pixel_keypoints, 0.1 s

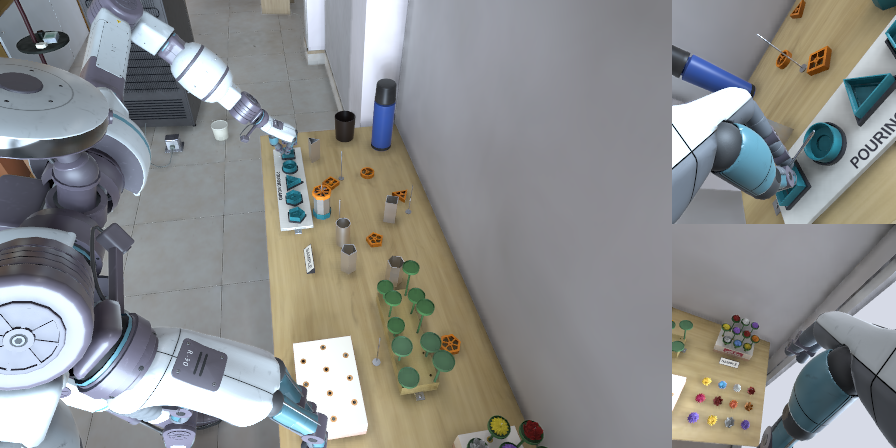R -96 207 472, -1 69 72, 99 9 -8, 119, tips 21 -14 152, 30 130 154, 6 130 155. L -189 -279 1678, 0 40 92, -100 0 0, 0, tips 21 -44 154, 25 -63 154, 9 -55 83. Base. Camera 1931, 0 -69 -72

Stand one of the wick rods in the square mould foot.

R391711500t500500500i500500500 L447351505447385499452385499t502492498i500501499m500501501 B500500500
